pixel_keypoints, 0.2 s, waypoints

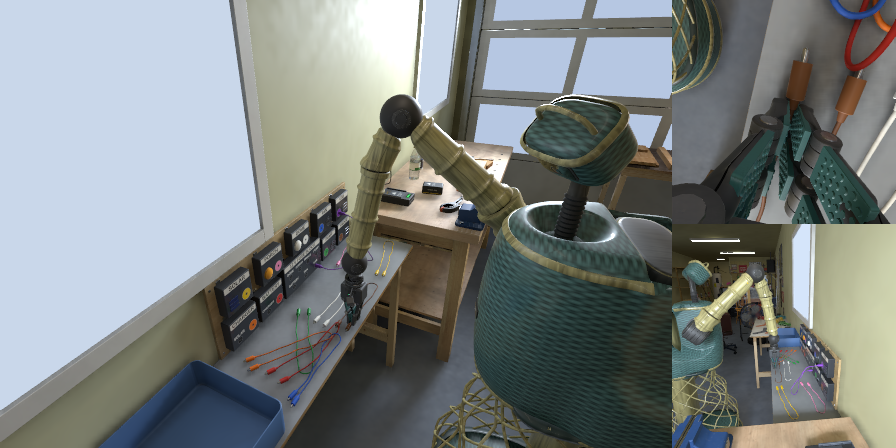R 63 332 1318, 1 89 45, -87 -21 44, 5. Base. Camera 942, -2 -88 -48

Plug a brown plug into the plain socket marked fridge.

R517597501519639502515636499 B500500500
